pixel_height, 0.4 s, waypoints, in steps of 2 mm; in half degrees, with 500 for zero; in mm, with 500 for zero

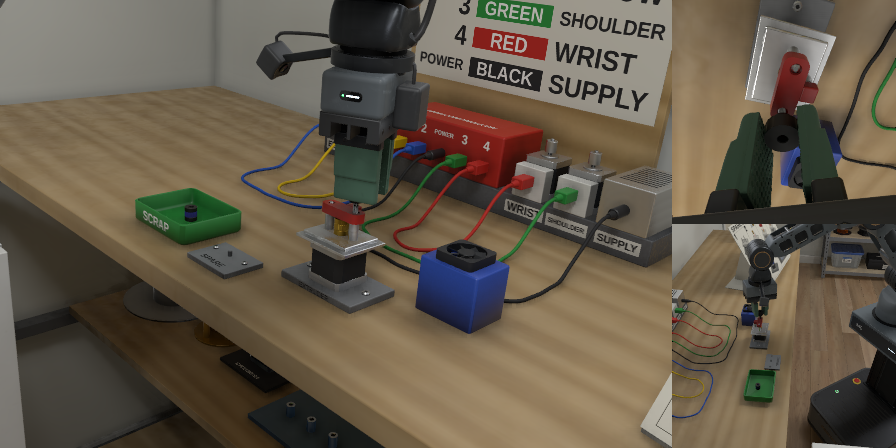R 38 202 631, 0 100 2, 36 -2 93, 20. Camera 1193, 3 36 93, 100 -7 0

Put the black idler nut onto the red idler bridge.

R360192490500500500480
